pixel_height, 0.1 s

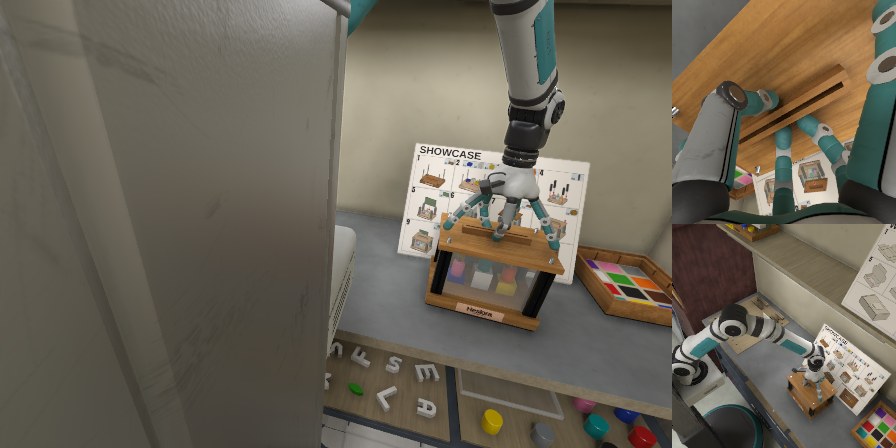R 368 307 599, 1 100 -1, 32 0 95, 29, tips 0 -23 146, 101 -33 138, 13 18 146, -14 18 146, -103 -34 137. Base. Camera 486, 3 46 89, 100 -6 0

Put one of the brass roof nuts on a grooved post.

R495229179500500500501t500500500i508497494m500500500r500501501l491498493 B500500500
